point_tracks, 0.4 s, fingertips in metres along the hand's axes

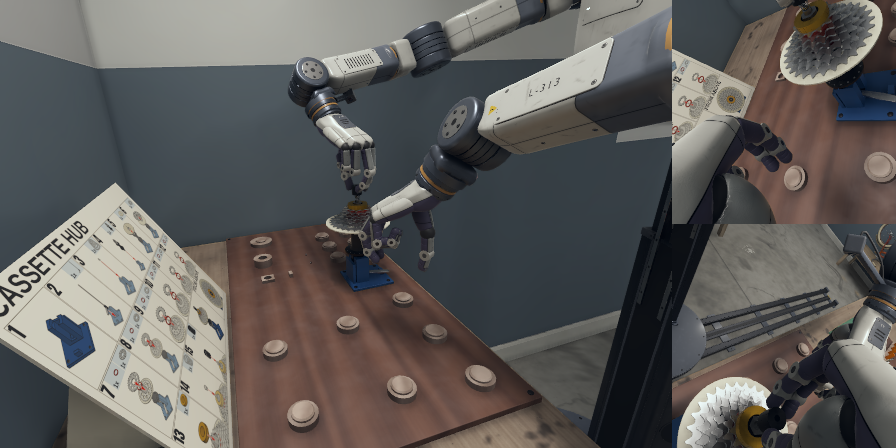R 41 -79 694, 6 94 33, 72 19 -67, 14, tips 15 30 125, 24 60 126, 7 59 125, -10 40 65, -22 39 59. L 101 54 560, 5 94 34, 85 14 -51, 61, tips 15 -8 124, 24 -85 125, 6 -85 125, -10 -40 66, -21 -39 60. Base. Camera 1210, -5 -94 -34
0: (353.2, 120.4, 0.655)
1: (349.1, 182.3, 0.705)
2: (362.2, 184.2, 0.682)
3 thumb: (0.015, 0.030, 0.125)
4 index: (0.024, 0.060, 0.126)
5 middle: (0.007, 0.059, 0.125)
6 ring: (-0.010, 0.040, 0.065)
7 little: (-0.022, 0.039, 0.059)
10: (399.5, 183.6, 0.519)
11: (423.1, 261.9, 0.539)
12: (375.4, 252.1, 0.581)
13 thumb: (0.015, -0.008, 0.124)
14 index: (0.024, -0.085, 0.125)
15 middle: (0.006, -0.085, 0.125)
16 ring: (-0.010, -0.040, 0.066)
17 little: (-0.021, -0.039, 0.060)
base: (0.000, 0.000, 0.000)

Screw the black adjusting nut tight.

0: (354.7, 120.2, 0.655)
1: (355.7, 182.0, 0.704)
2: (356.6, 184.2, 0.685)
3 thumb: (0.015, 0.034, 0.124)
4 index: (0.023, 0.056, 0.125)
5 middle: (0.006, 0.056, 0.125)
7 little: (-0.021, 0.039, 0.058)
10: (399.5, 183.3, 0.520)
11: (423.2, 261.6, 0.539)
12: (375.3, 251.8, 0.581)
14 index: (0.023, -0.085, 0.125)
15 middle: (0.006, -0.085, 0.126)
16 ring: (-0.010, -0.041, 0.065)
